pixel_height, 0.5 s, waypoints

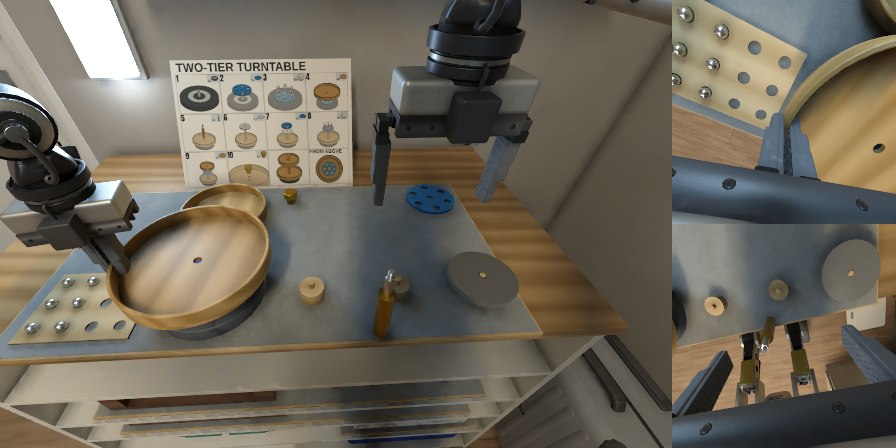R 107 185 266, 0 100 0, 100 0 5, 110. L -314 318 272, 0 100 0, 96 0 26, 4. Base. Camera 422, 0 66 75, 100 0 0

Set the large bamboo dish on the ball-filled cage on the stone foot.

R431190238500500500500 L118263102500500499496 B500500500
